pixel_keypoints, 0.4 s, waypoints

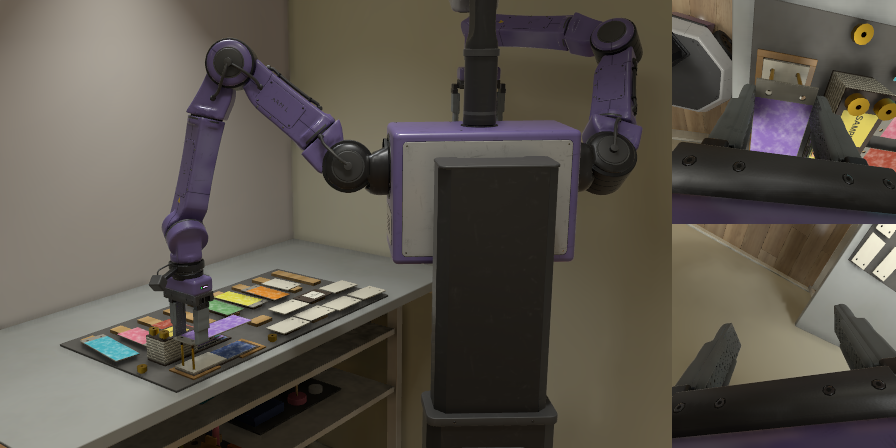R 339 -252 1930, 1 97 24, -100 1 0, 94. L -292 220 1609, 1 97 23, -78 -14 61, 55. Base. Camera 678, -1 -97 -24

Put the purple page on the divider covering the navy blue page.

R641266500 L352583501343663500366674503 B500500500
